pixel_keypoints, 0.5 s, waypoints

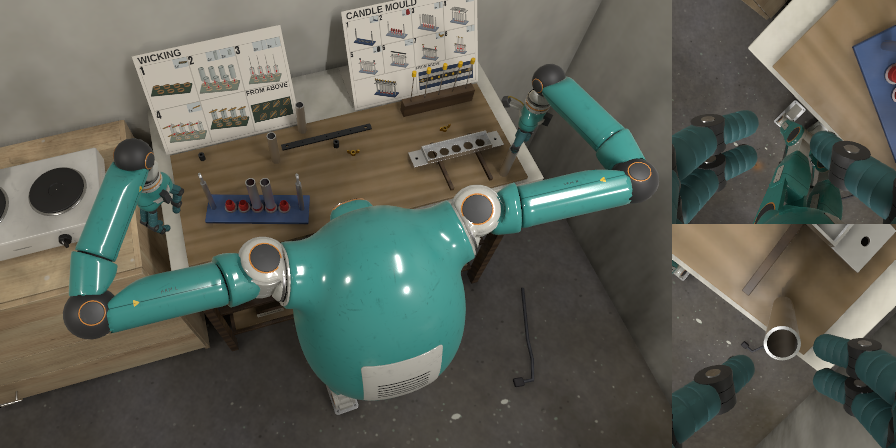R 492 -220 1435, 1 47 88, 52 -76 40, 35, tips 0 -27 146, 12 25 147, -12 25 147. L -385 -18 1231, 1 47 88, 51 -76 40, 31, tips 0 24 145, 12 -23 147, -12 -24 146. Base. Camera 2193, -2 -47 -88

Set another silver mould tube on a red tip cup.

R688347524671401522680377523t500499500i500500500m500501500 L317446500339477499327498501t500500500m500499500 B500500500
